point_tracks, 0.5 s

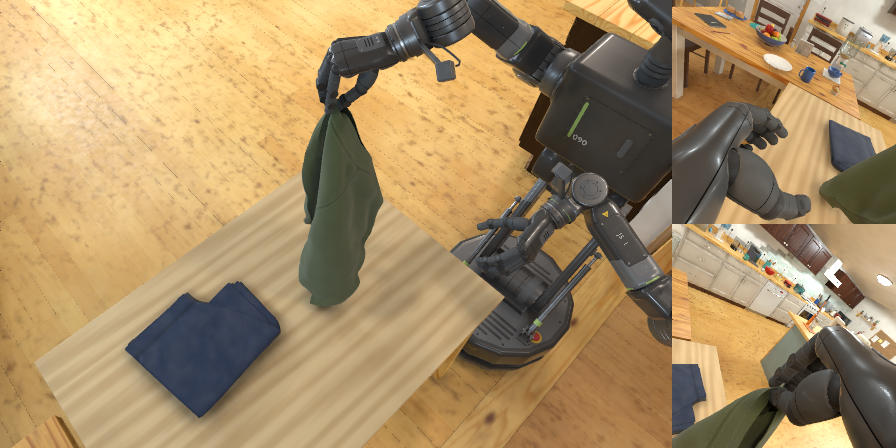R -7 -199 810, -41 55 72, -89 -9 -44, 0, tips 16 37 124, 22 51 126, 4 48 126, -12 47 122, -27 49 110. L 304 41 1001, -85 13 52, 19 -83 53, 69, tips 15 -5 125, 21 -89 125, 4 -89 125, -12 -90 122, -27 -88 109. Base. Camera 1965, -1 -53 -85
0: (363.5, 45.2, 0.724)
1: (336.1, 105.1, 0.815)
2: (325.4, 102.8, 0.806)
3: (0.016, 0.037, 0.124)
4: (0.022, 0.051, 0.126)
5: (0.004, 0.048, 0.126)
6: (-0.012, 0.047, 0.122)
7: (-0.027, 0.049, 0.110)
10: (544.1, 235.9, 0.939)
11: (482.7, 224.9, 1.025)
12: (481.3, 261.5, 0.978)
13: (0.015, -0.005, 0.125)
14: (0.021, -0.089, 0.125)
15: (0.004, -0.089, 0.125)
16: (-0.012, -0.090, 0.122)
17: (-0.027, -0.088, 0.109)
base: (0.000, 0.000, 0.000)

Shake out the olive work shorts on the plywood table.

0: (364.4, 69.4, 0.759)
1: (338.1, 124.2, 0.850)
2: (327.9, 122.1, 0.841)
3: (0.021, 0.078, 0.100)
4: (0.017, 0.024, 0.111)
5: (0.005, 0.034, 0.118)
7: (-0.027, 0.050, 0.110)
10: (549.4, 243.2, 0.962)
11: (488.3, 232.6, 1.045)
12: (488.4, 269.3, 0.998)
13: (0.015, -0.004, 0.125)
17: (-0.028, -0.093, 0.108)
